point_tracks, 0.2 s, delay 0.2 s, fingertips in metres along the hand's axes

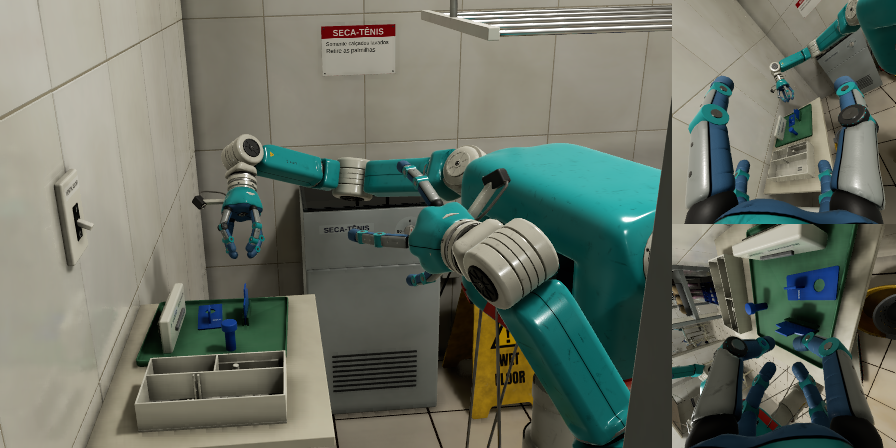R -186 50 1381, 5 92 -40, 69 26 68, 31, tips 0 -22 123, 22 0 123, 0 22 123, -22 0 123. L 92 1 878, -37 -18 91, 92 -18 34, 126, tips 0 73 123, 73 0 123, 0 -73 123, -73 0 123. Base. Camera 638, -2 -94 -34
0: (241.1, 193.7, 1.429)
1: (230.5, 245.3, 1.363)
2: (250.8, 251.4, 1.398)
3 thumb: (0.000, -0.022, 0.123)
4 index: (0.022, 0.000, 0.123)
5 middle: (0.000, 0.022, 0.123)
6 ring: (-0.022, 0.000, 0.123)
10: (458.6, 243.2, 0.768)
11: (458.5, 213.9, 0.902)
12: (354.8, 234.5, 0.853)
13 thumb: (0.000, 0.073, 0.123)
14 index: (0.073, 0.000, 0.123)
15 middle: (0.000, -0.073, 0.123)
16 ring: (-0.073, 0.000, 0.123)
base: (0.000, 0.000, 0.000)

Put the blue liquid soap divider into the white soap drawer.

0: (243.1, 206.9, 1.414)
1: (232.4, 259.7, 1.349)
2: (253.0, 265.5, 1.384)
3 thumb: (0.000, -0.023, 0.124)
4 index: (0.023, 0.000, 0.124)
5 middle: (0.000, 0.023, 0.124)
6 ring: (-0.023, 0.000, 0.124)
10: (458.5, 243.2, 0.768)
11: (458.4, 214.0, 0.902)
12: (354.7, 234.5, 0.853)
